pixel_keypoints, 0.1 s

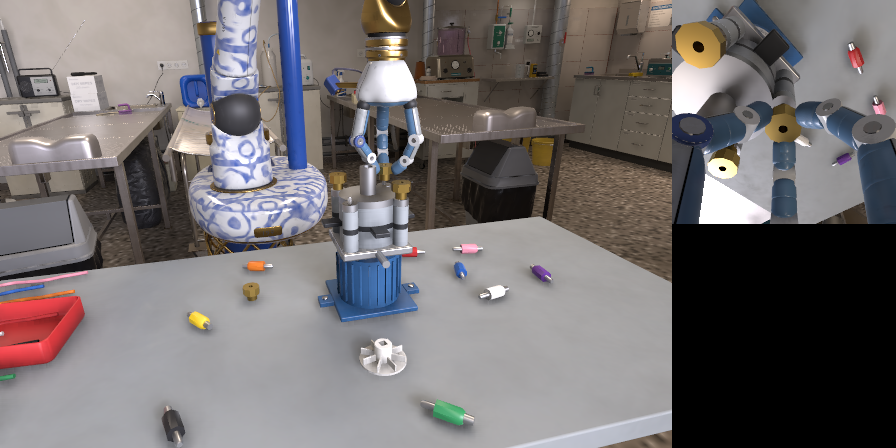R 75 -93 654, 3 93 36, 87 -20 45, 21, tips 0 -18 147, 15 9 146, -16 10 146. Base. Camera 1160, -3 -93 -36

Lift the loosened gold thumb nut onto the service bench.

R548285499540409505554406494t500510495i490493495m510492495 B500500500
